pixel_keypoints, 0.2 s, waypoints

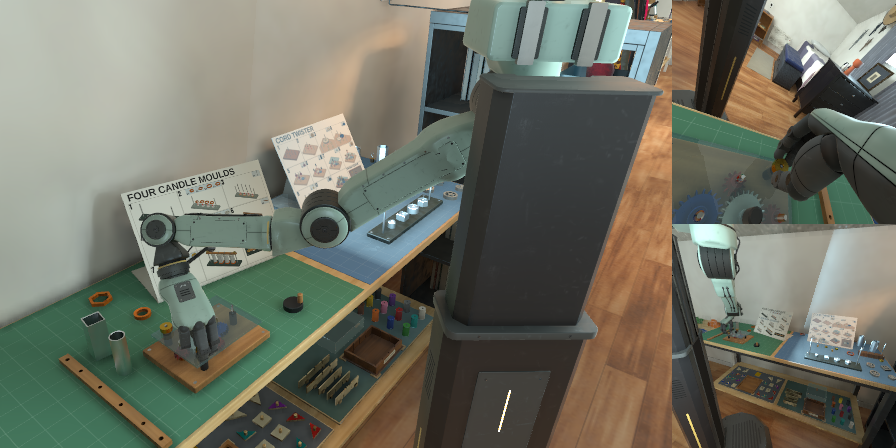R -288 262 1057, -3 88 47, 54 41 -73, 16, tips 19 37 148, 31 72 149, 8 73 149, -13 51 67. Base. Camera 821, 3 -88 -47

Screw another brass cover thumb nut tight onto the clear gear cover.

R360614501365676496368685506t504530489i498486495m498486494r500499501 B500500500
